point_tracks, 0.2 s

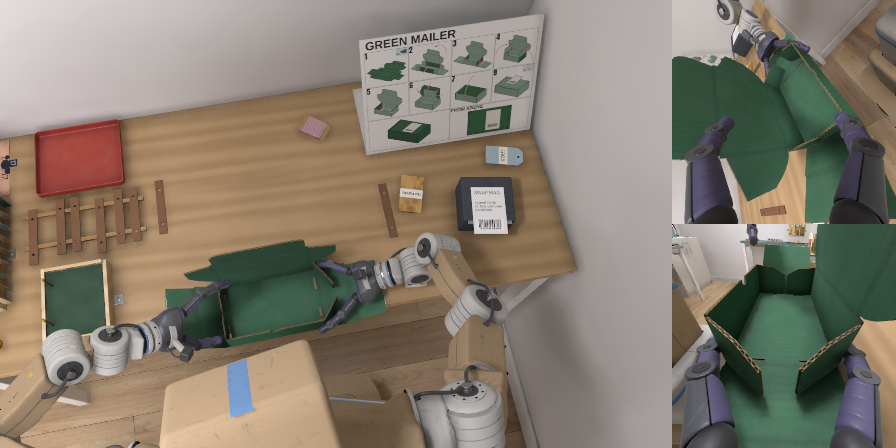R -43 161 1446, -93 30 22, -22 -92 33, 126, tips 0 -79 144, 0 75 146. L -236 180 1293, 70 -18 69, -19 89 42, 120, tips 0 69 147, 0 -68 147. Base. Camera 1438, 0 -35 -94
0: (365.7, 279.2, 1.420)
1: (322.7, 325.5, 1.421)
2: (309.3, 263.8, 1.470)
3: (0.000, -0.079, 0.144)
4: (0.000, 0.075, 0.146)
10: (165.8, 330.0, 1.210)
11: (214.4, 340.3, 1.323)
12: (222.1, 283.0, 1.263)
13: (0.000, 0.069, 0.147)
14: (0.000, -0.068, 0.147)
base: (0.000, 0.000, 0.000)

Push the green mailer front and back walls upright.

0: (365.7, 279.8, 1.420)
1: (322.5, 325.1, 1.423)
2: (309.6, 265.2, 1.471)
3: (0.000, -0.069, 0.148)
4: (0.000, 0.057, 0.151)
10: (152.7, 343.4, 1.216)
11: (208.5, 349.8, 1.321)
12: (201.8, 288.9, 1.271)
13: (0.000, 0.068, 0.147)
